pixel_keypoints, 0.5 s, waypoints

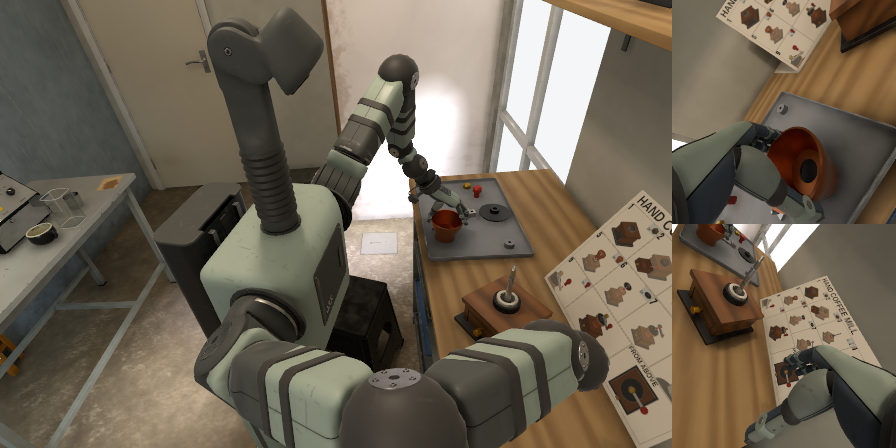R 370 249 604, 13 79 60, 76 -47 45, 81, tips 13 -10 103, 18 89 104, 3 90 105, -11 90 102. L 332 -10 1122, 12 79 61, -96 -5 26, 81, tips 13 12 102, 18 -93 103, 3 -89 105, -11 -85 102. Base. Camera 780, -12 -79 -61

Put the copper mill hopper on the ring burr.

R748663498 L668406313644476308676462346t500490502i498510503m501502500r500502501 B500500500
